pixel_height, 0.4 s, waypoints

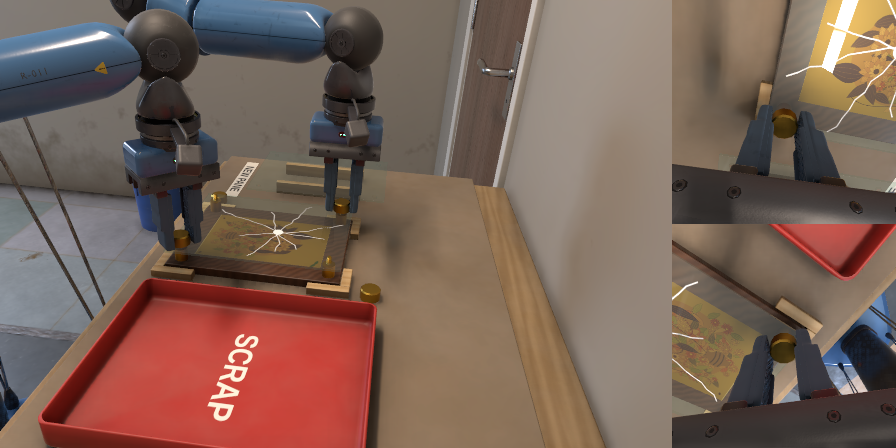R -176 335 577, 0 100 0, -79 0 -62, 24. L 27 334 691, 0 100 0, -100 0 8, 23. Base. Camera 401, 3 47 88, 100 -5 0

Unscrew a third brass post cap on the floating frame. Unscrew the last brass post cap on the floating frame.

R179232066500417500515 L341201066500417500515 B500500500
